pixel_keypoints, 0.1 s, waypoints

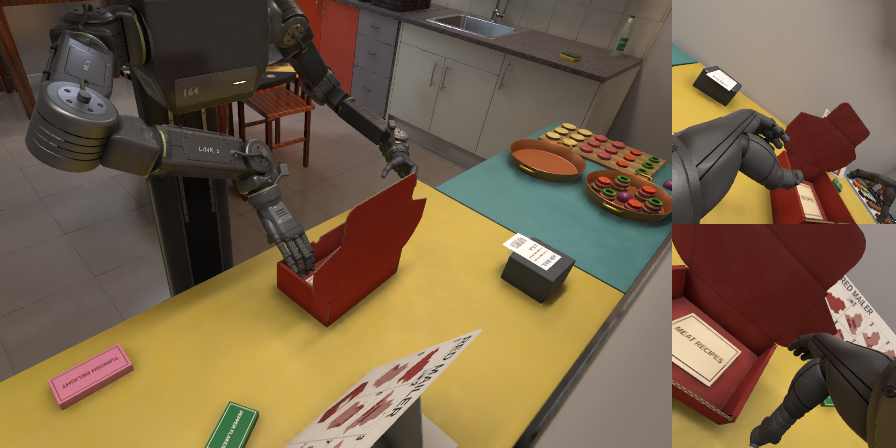R -92 62 865, -5 81 59, 73 44 -53, 81, tips 13 -20 99, 18 98 99, 3 98 100, -11 99 97, -24 96 80. L 145 -113 1088, -57 52 -63, -82 -41 41, 39, tips 12 -13 105, 18 -65 105, 4 -66 106, -10 -66 102, -23 -68 92. Base. Camera 718, 8 -79 -61

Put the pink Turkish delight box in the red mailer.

R409489449397547454430585452t500500500i500500501m500501499r500500500l500499501 L578401500545424502568439499t500500500i500500500m500500500r500499500l500500500 B500500500
